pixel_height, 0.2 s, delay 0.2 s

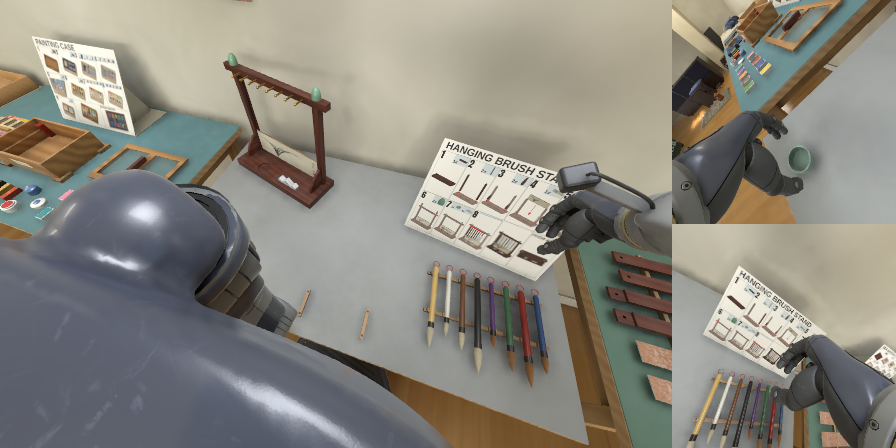R 360 335 184, -1 100 0, 55 1 83, 28, tips 15 25 125, 24 68 126, 6 68 126, -10 40 66, -22 39 60. L -479 604 272, 0 100 0, 88 0 -48, 72, tips 15 -3 124, 24 -90 126, 7 -90 125, -10 -41 66, -22 -39 60. Base. Head 34 57. Camera 675, 0 84 54, 100 0 0

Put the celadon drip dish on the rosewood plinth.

R546237340t500500500i500500500m500500500r500500500l500500500 L173258061500500501498t500497500i500501500m500502500r500500499l500500500 B500500500
